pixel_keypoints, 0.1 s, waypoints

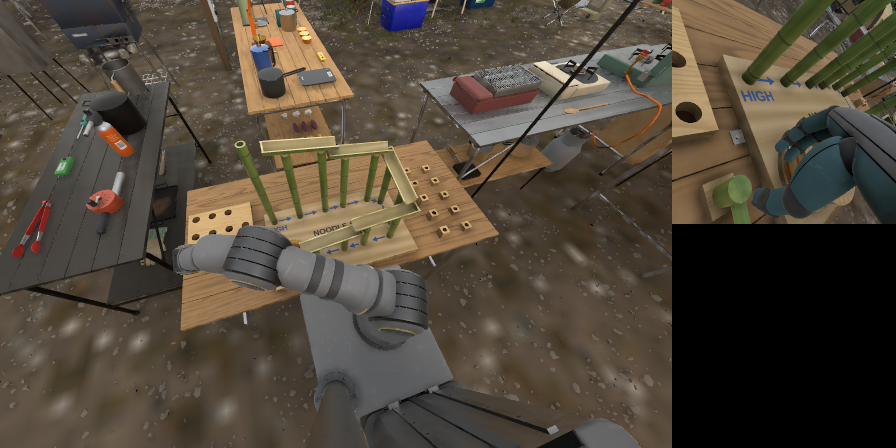R -298 109 756, 0 51 86, 67 -64 38, 40, tips 13 13 104, 18 66 105, 4 65 105. Base. Head -17 59. Camera 817, 0 -52 -85

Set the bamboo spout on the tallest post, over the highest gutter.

R399530530406560529419545523t500500500i500500500m500500500 B500501500 E501500
